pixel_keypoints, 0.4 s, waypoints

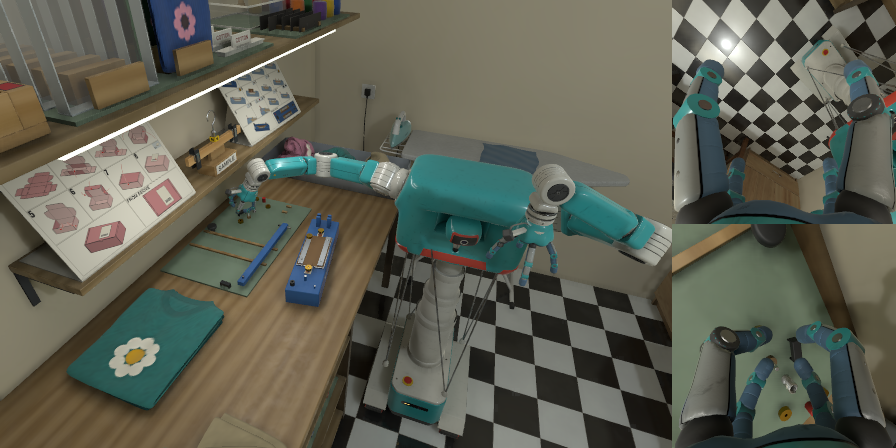R -386 -67 1568, -48 60 64, 12 -68 73, 34, tips 0 -24 123, 24 0 123, 0 24 123, -24 0 123. L 448 91 948, -4 82 58, -95 -21 24, 126, tips 0 73 123, 73 0 123, 0 -73 123, -73 0 123. Base. Camera 1773, 4 -81 -58

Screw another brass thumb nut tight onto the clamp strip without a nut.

R407452513402492514405482510t500500500i500500500m500499500r501500499 L699494500 B500500500
